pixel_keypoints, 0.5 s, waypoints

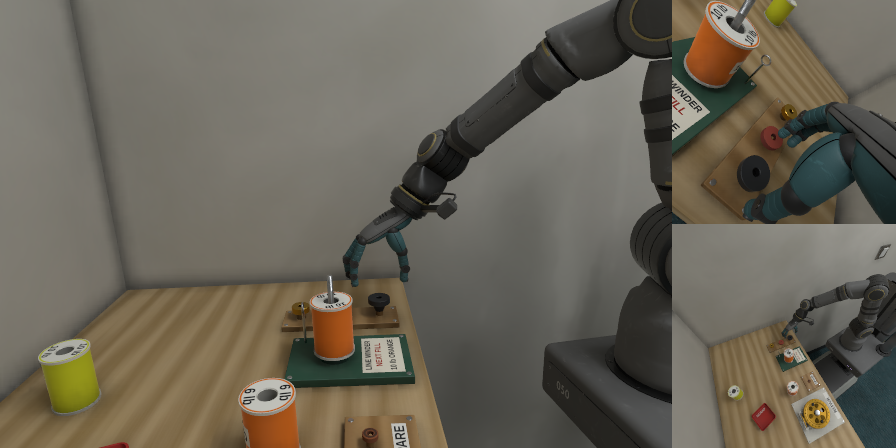R 70 86 753, 6 96 27, -100 6 3, 67, tips 13 0 104, 20 79 106, 5 79 105. Base. Camera 366, -6 -96 -27

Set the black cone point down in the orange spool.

R539495510563598509519601509t500506500i500490500m500495500 B500500500
